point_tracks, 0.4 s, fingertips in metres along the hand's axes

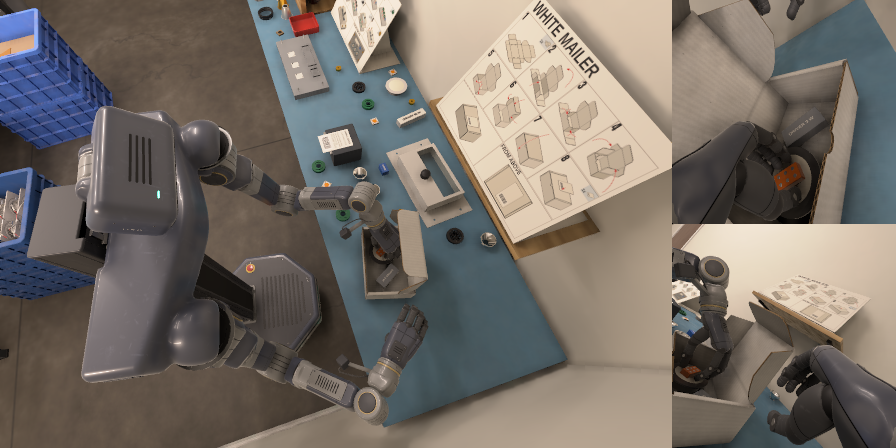R 183 244 837, 38 -30 88, 34 -83 -44, 31, tips 15 24 124, 21 70 125, 4 70 125, -13 71 121, -28 73 109. L 151 87 1023, 3 38 93, -72 -63 28, 31, tips 15 -23 125, 21 -69 126, 3 -69 126, -13 -69 122, -27 -70 109. Base. Camera 1824, -2 -38 -93
0: (393.8, 343.2, 0.732)
1: (399.3, 321.2, 0.848)
2: (407.6, 307.6, 0.826)
3 thumb: (0.015, 0.024, 0.124)
4 index: (0.021, 0.070, 0.125)
5 middle: (0.004, 0.070, 0.125)
6 ring: (-0.013, 0.071, 0.121)
7 little: (-0.028, 0.073, 0.109)
10: (385.9, 237.2, 0.912)
11: (375.4, 244.5, 1.031)
12: (387.4, 254.8, 1.016)
13 thumb: (0.015, -0.023, 0.125)
14 index: (0.021, -0.069, 0.126)
15 middle: (0.003, -0.069, 0.126)
16 ring: (-0.013, -0.069, 0.122)
17 little: (-0.027, -0.070, 0.109)
base: (0.000, 0.000, 0.000)

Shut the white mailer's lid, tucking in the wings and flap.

0: (397.6, 341.1, 0.723)
1: (401.8, 318.1, 0.840)
2: (411.1, 302.7, 0.813)
3 thumb: (0.015, 0.019, 0.124)
4 index: (0.021, 0.075, 0.125)
5 middle: (0.004, 0.075, 0.125)
6 ring: (-0.013, 0.076, 0.121)
7 little: (-0.028, 0.078, 0.109)
10: (386.4, 236.1, 0.902)
11: (375.5, 243.4, 1.020)
12: (388.0, 254.1, 1.005)
14 index: (0.021, -0.070, 0.126)
15 middle: (0.003, -0.070, 0.126)
16 ring: (-0.013, -0.071, 0.122)
17 little: (-0.027, -0.073, 0.109)
